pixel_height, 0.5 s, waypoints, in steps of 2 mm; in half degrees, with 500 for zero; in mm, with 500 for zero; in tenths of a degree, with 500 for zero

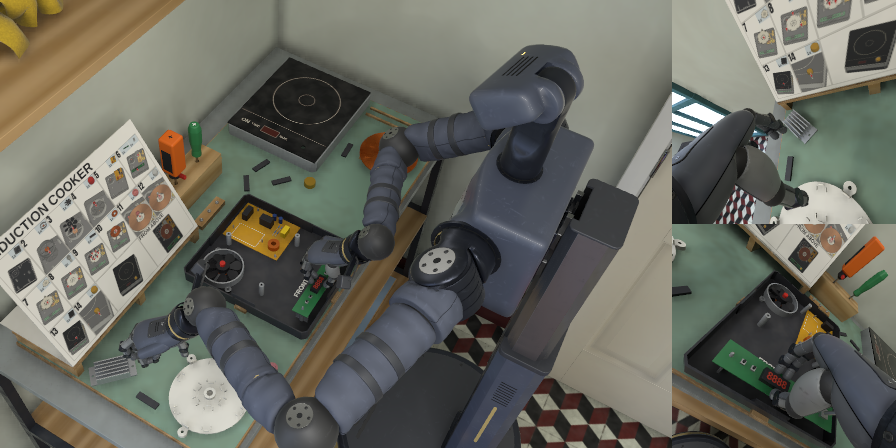R 77 1358 896, 0 100 0, -89 0 45, 19, tips 15 30 125, 24 64 125, 7 63 125, -11 43 56, -22 42 51. L -238 1308 679, 1 100 0, 100 -1 2, 82, tips 15 2 124, 23 -96 126, 6 -95 125, -10 -40 66, -22 -39 60. Base. Camera 2253, 7 79 61, 100 -8 0

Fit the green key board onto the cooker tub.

R319271460500500500504t500497500i500500501m500504500r500499502l500499502 L109353457499469501493t500499499i501502499m500500500r500499501l501499500
